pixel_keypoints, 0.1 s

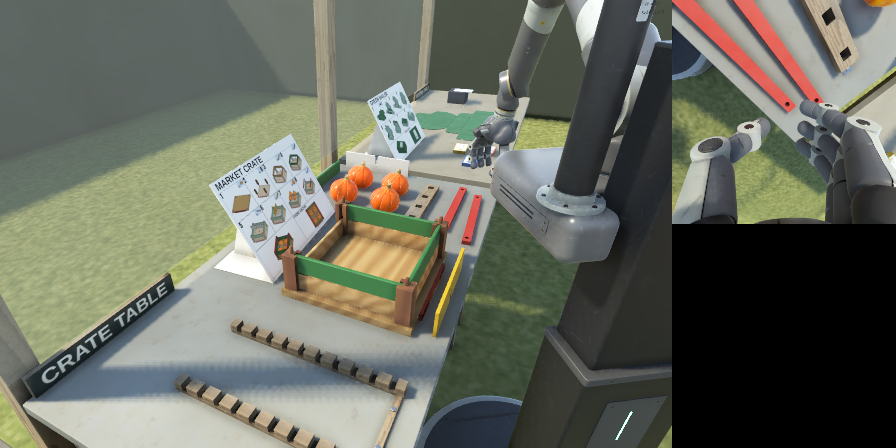R 507 -194 1358, -4 77 64, -36 -60 71, 37, tips 0 -31 176, 30 29 178, 0 29 178, -30 29 178. Base. Camera 677, -2 -86 -51

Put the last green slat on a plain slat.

R660363500656419497643405503t500500500i500500500m500501500r500500500 B556500497
